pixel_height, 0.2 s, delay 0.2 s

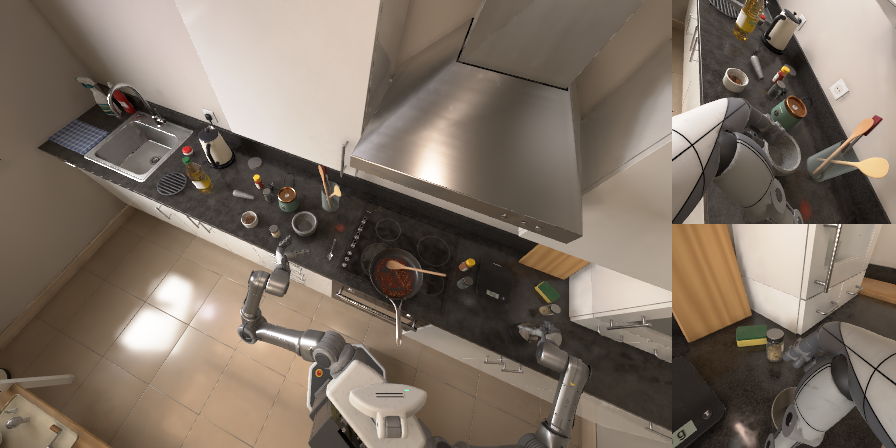R 905 1181 116, -2 85 52, 100 0 3, 104, tips 9 -10 133, 25 112 135, 7 113 135, -11 113 131. L -143 1039 434, 66 37 66, 76 -32 -57, 104, tips 9 10 133, 25 -112 135, 6 -113 135, -11 -113 131. Base. Camera 1338, 2 89 46, 100 -2 0

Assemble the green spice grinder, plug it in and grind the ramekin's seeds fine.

R552333144490515500500t500500500 L298243299 B500500500
